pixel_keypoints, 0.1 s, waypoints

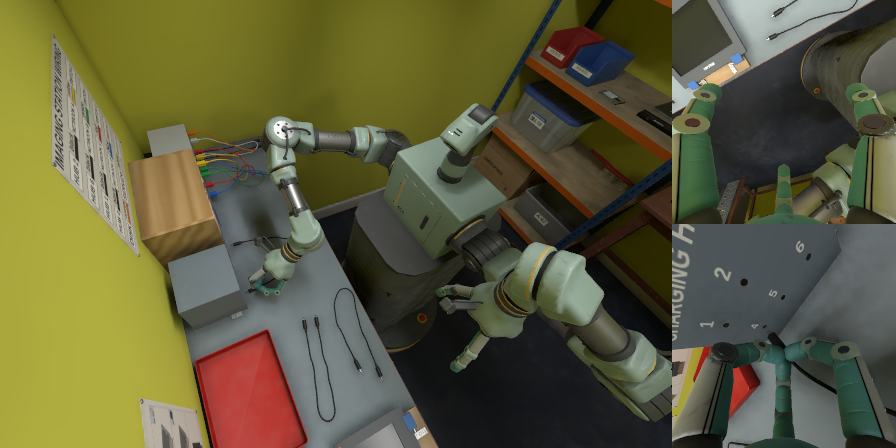R -230 187 901, -66 67 34, 55 12 83, 1, tips 0 -7 131, 9 4 133, -8 4 133. L 263 203 604, -9 56 82, -49 -74 45, 142, tips 0 82 147, 71 -41 147, -71 -41 147. Base. Camera 1714, 9 -56 -82

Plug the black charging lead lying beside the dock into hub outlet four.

R445555498419593502421593494t500503498i492497494m508497494 L663622499604600499661710500 B500500500
